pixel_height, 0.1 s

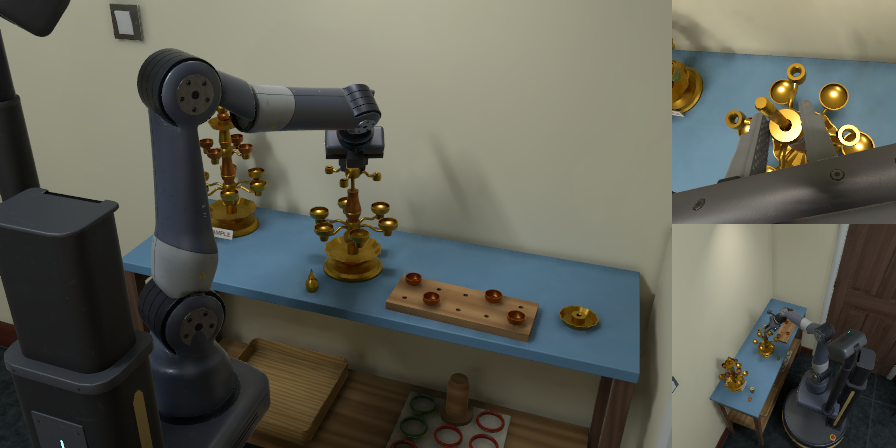R 28 530 1291, -2 74 67, 100 0 3, 29. Base. Camera 774, -1 46 89, 100 1 0

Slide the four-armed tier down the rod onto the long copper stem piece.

R352175218500500500471 B500500500
